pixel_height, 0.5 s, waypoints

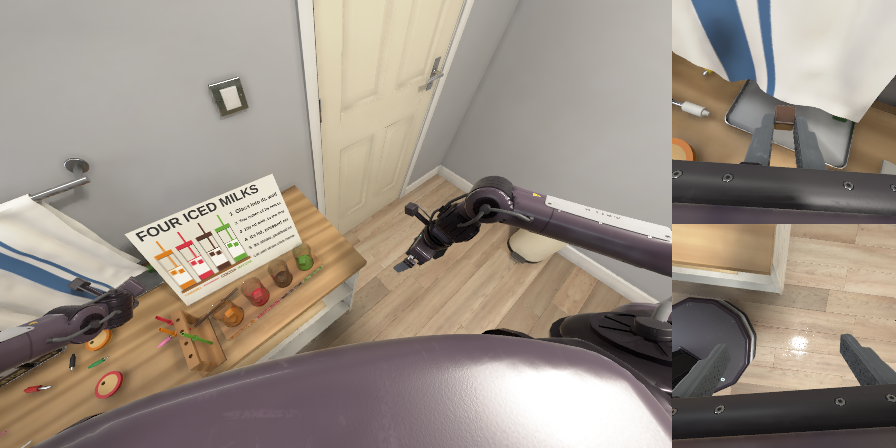R 212 579 305, -19 97 16, 64 0 77, 110. L -649 676 226, -63 65 42, 56 0 83, 19. Base. Camera 745, 0 82 58, 100 0 0

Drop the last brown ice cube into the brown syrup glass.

R408252166 L062264260499501500497 B500500500
